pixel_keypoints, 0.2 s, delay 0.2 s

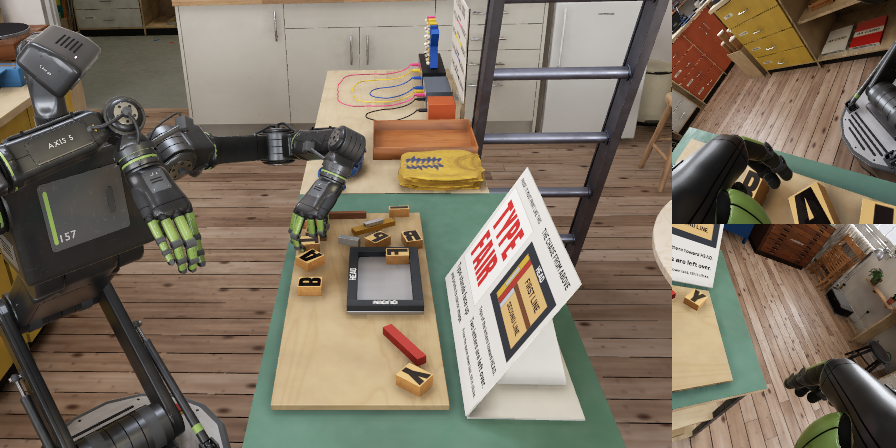R -257 39 1139, 3 88 47, 65 34 -68, 96, tips 15 -12 123, 21 106 124, 4 106 125, -13 107 122, -28 104 102. L -53 33 1532, 3 88 47, 68 -36 64, 57, tips 15 -11 124, 24 -83 126, 7 -83 125, -10 -40 66, -21 -39 59. Base. Camera 828, -3 -88 -47

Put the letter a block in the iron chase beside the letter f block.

R333434500326515500361554500 L470448500484513498460530503t500500500i500500500m500500500r500500500l500500500 B500500500
